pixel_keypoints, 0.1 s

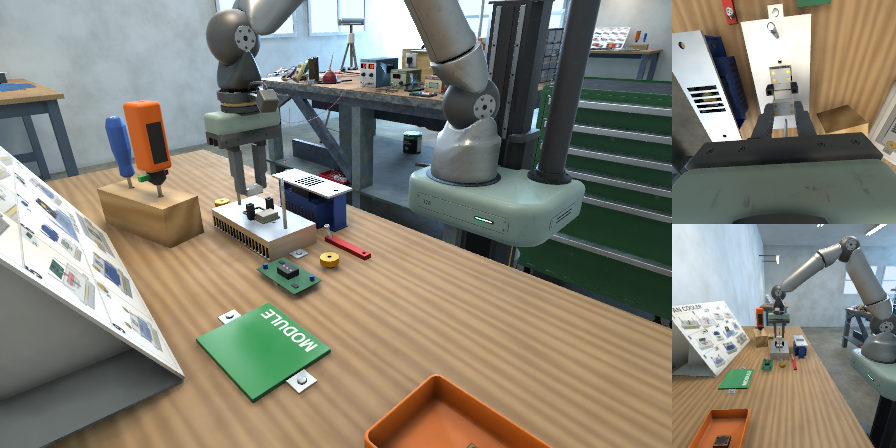R -143 -68 700, 3 91 42, -74 30 -60, 29. Base. Camera 321, -2 -91 -42

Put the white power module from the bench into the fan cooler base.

R407333503425437499405446507 B500500500
